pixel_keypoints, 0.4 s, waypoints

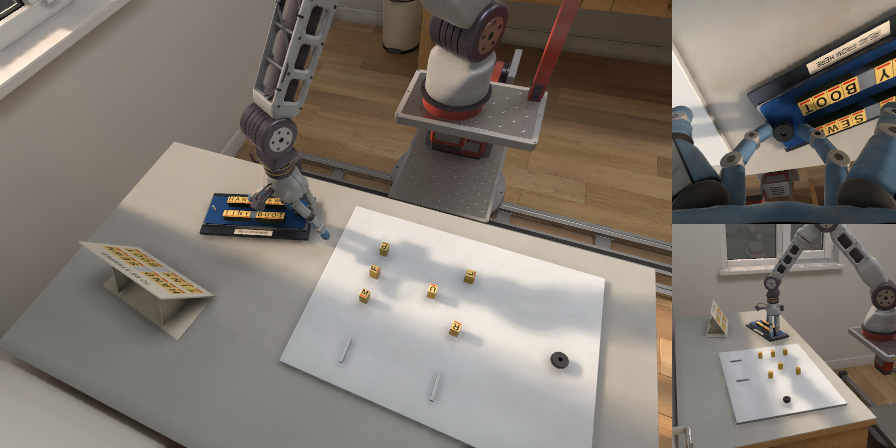R -95 -22 899, 8 57 82, -84 -40 37, 126, tips 18 -100 130, 18 103 128, -18 24 149, -18 -23 149. Camera 758, -8 -57 -82

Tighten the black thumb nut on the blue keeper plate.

R446429495483501496431463496t500500500i500500501m500500498r500499498
